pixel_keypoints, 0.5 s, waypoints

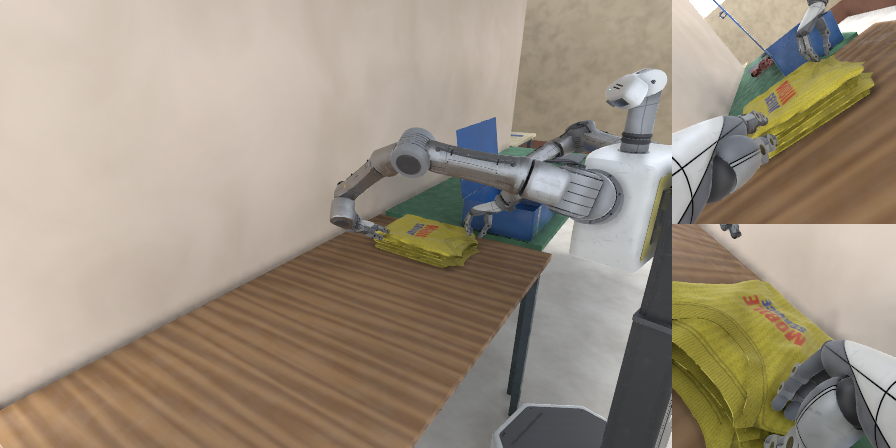R 554 38 1736, -10 90 42, -89 -27 36, 24, tips 15 30 134, 25 71 135, 7 70 135, -11 71 131. L 121 95 1541, 13 87 48, -58 46 -67, 39, tips 31 -105 101, 29 -155 104, 4 -166 110, -19 -157 106. Base. Camera 741, -2 -93 -36

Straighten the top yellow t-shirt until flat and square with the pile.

R644472501641515502633511499t500500500i500500500m500500500 L530495500530544502536533498t500500500i500500500m500500500r500500499
